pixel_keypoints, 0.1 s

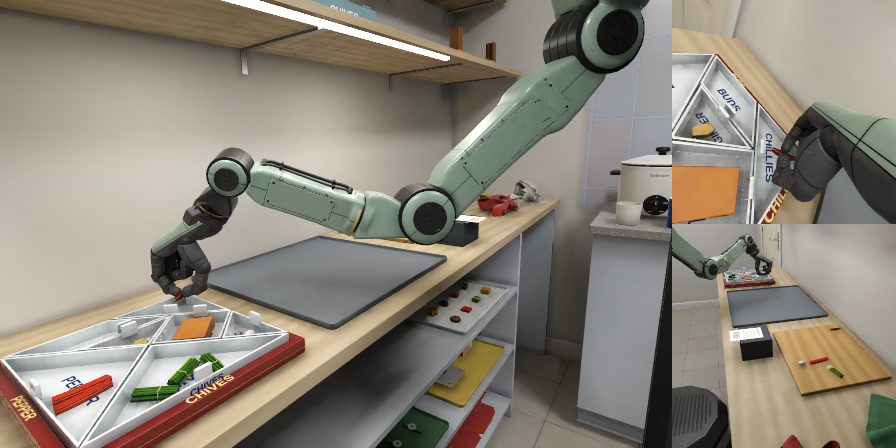R -288 136 755, 5 98 21, -93 -3 36, 0, tips 23 42 128, 25 67 131, 8 53 80, -13 50 70. Base. Camera 333, -4 -98 -21

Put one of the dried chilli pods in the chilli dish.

R342534508354625508346623508t500502499i500497498m500500500r500500501 B500500500
